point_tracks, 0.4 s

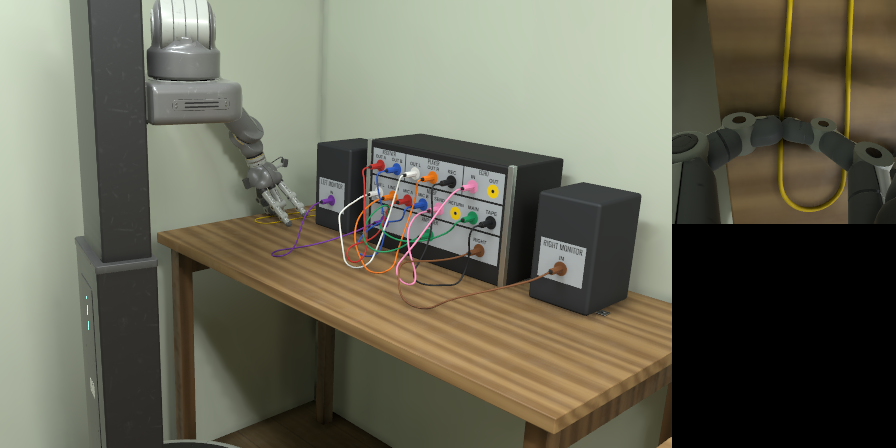R -185 -29 2309, 30 88 38, 58 15 -80, 0, tips 0 -13 158, 30 122 159, 0 6 160, -30 121 161. Camera 599, 3 -96 -27
0: (262.7, 179.2, 2.264)
1: (273.9, 213.3, 2.317)
2: (277.2, 214.3, 2.301)
3: (0.000, -0.013, 0.158)
4: (0.030, 0.122, 0.159)
5: (0.000, 0.006, 0.160)
6: (-0.030, 0.121, 0.161)

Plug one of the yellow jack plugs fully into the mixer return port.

0: (262.8, 180.2, 2.264)
1: (274.1, 214.4, 2.317)
2: (277.4, 215.3, 2.301)
3: (0.000, 0.007, 0.144)
4: (0.030, 0.109, 0.169)
5: (0.000, -0.025, 0.134)
6: (-0.030, 0.109, 0.169)
